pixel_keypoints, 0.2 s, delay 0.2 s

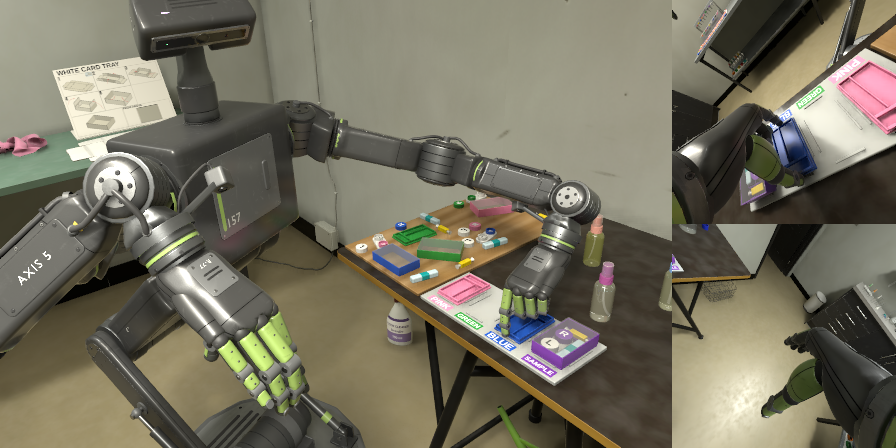R -88 152 552, 8 89 44, 84 17 -51, 96, tips 15 -12 123, 21 106 124, 4 106 125, -13 107 122, -28 104 102. L 338 169 941, 13 90 42, 83 -33 45, 60, tips 15 4 124, 15 -97 125, 6 -45 63, -10 -43 56, -22 -41 51. Base. Camera 620, -8 -89 -44

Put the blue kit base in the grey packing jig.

R397568500376689500460740500 L689553499702626501670655498t500506500i500494500m500500500r500500500l500500500 B500500500
